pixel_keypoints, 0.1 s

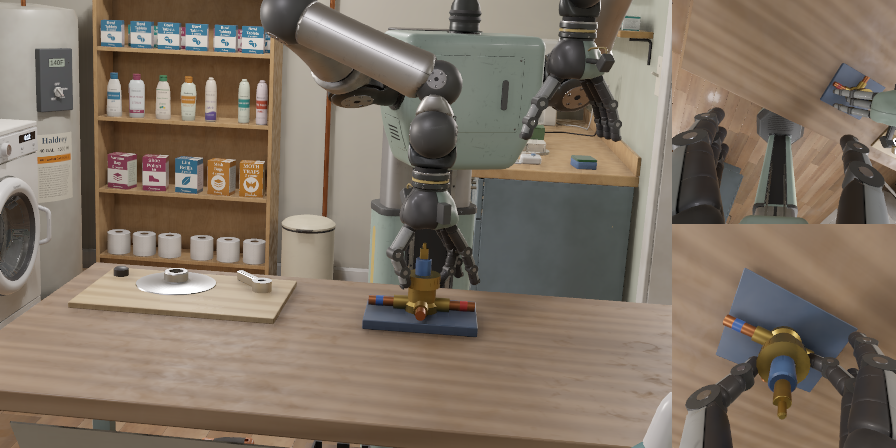R 142 86 1611, -4 97 23, 91 -6 42, 48, tips 0 -34 144, 23 79 145, 0 32 146, -23 81 144. L 382 -154 1637, -4 97 23, -96 3 -27, 126, tips 0 76 145, 23 -74 147, 0 -74 147, -23 -74 147. Base. Camera 1393, 4 -97 -22

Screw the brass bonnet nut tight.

R591466500570573510604576491t500531489i500500500m500455480r500500500 L737248500690359500769359500 B500500500
